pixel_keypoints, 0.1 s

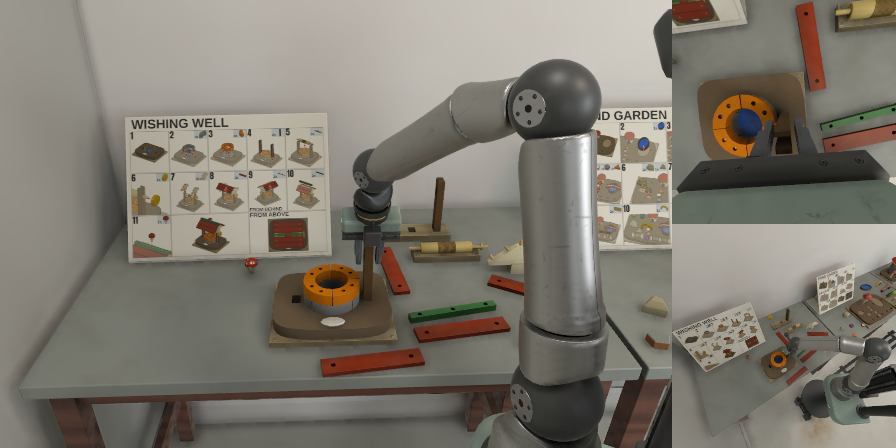R 66 67 1074, -1 72 69, 100 -2 3, 28. Camera 1611, -1 -88 -48

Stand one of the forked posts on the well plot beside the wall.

hold
